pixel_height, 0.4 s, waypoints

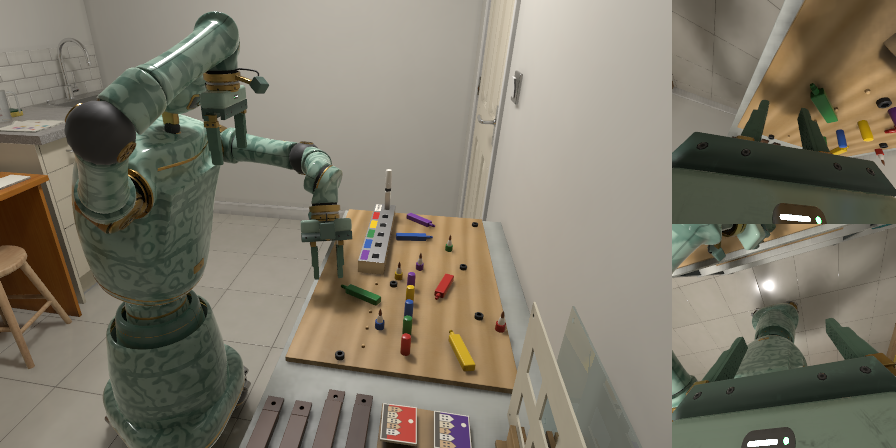R -217 249 869, 0 100 0, -20 0 -98, 110. L -20 522 832, 5 90 -42, 99 0 12, 42. Base. Camera 590, 0 43 90, 100 1 0

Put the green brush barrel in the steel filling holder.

R229149341 L330266084498493499500 B500500500
